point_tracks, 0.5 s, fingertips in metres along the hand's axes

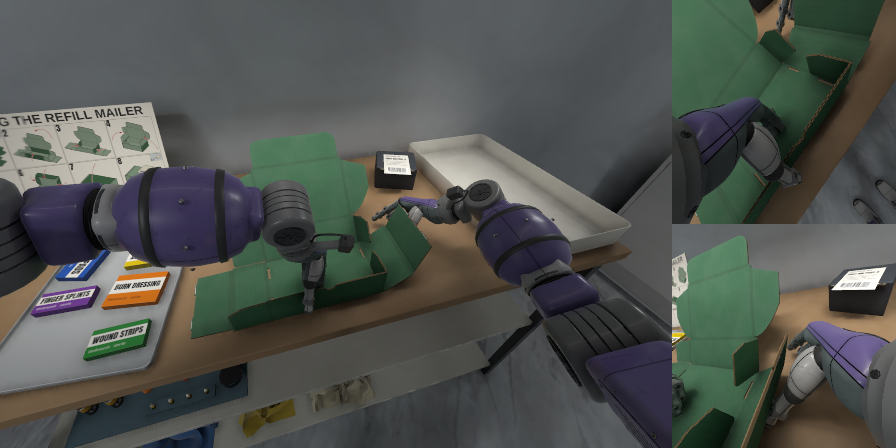R 120 17 644, -70 67 25, -30 -59 75, 73, tips 11 -13 122, 15 106 124, 6 43 75, -10 40 66. L -43 133 515, -3 93 36, -13 36 -93, 68, tips 15 -5 124, 21 -88 126, 4 -88 125, -12 -89 121. Base. Head -4 42. Camera 474, 0 -74 -67
0: (423.1, 195.9, 0.614)
1: (393.1, 242.4, 0.609)
2: (376.4, 218.9, 0.679)
3 thumb: (0.011, -0.013, 0.122)
4 index: (0.015, 0.106, 0.124)
5 middle: (0.006, 0.043, 0.075)
6 ring: (-0.010, 0.040, 0.066)
10: (312.9, 234.8, 0.471)
11: (307.6, 305.9, 0.474)
12: (317.0, 278.7, 0.556)
13 thumb: (0.015, -0.005, 0.124)
14 index: (0.021, -0.088, 0.126)
15 middle: (0.004, -0.088, 0.125)
16 ring: (-0.012, -0.089, 0.121)
base: (0.000, 0.000, 0.000)
head: (-0.070, 0.733)

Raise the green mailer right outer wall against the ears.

0: (398.8, 192.4, 0.626)
1: (375.1, 239.3, 0.596)
2: (354.7, 221.3, 0.666)
3 thumb: (0.018, -0.011, 0.123)
4 index: (0.015, 0.105, 0.124)
10: (313.2, 239.8, 0.482)
11: (306.4, 311.6, 0.476)
12: (316.5, 283.0, 0.567)
13 thumb: (0.015, -0.006, 0.125)
14 index: (0.022, -0.106, 0.123)
15 middle: (0.004, -0.089, 0.125)
